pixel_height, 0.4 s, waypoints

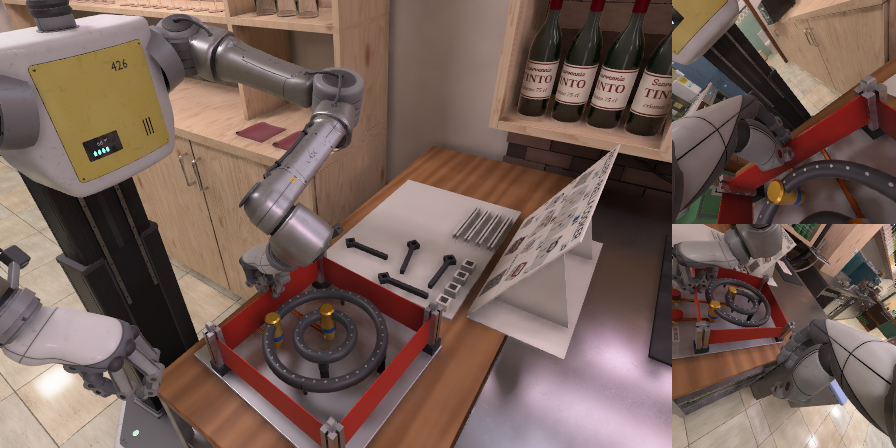R -291 456 311, 0 100 0, 100 0 3, 32, tips 15 27 134, 26 76 135, 7 75 135, -11 43 71. L -156 572 592, -6 100 4, 78 7 -63, 0, tips 17 -42 134, 25 -57 136, 7 -58 135, -11 -47 60. Base. Camera 676, -3 58 82, 100 5 0

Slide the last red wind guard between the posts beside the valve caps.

R124384221500500500501t500499500i500501500m500501500r500500500 L271291099500500500500t495489496i499506497m500504498r500501500 B500500500
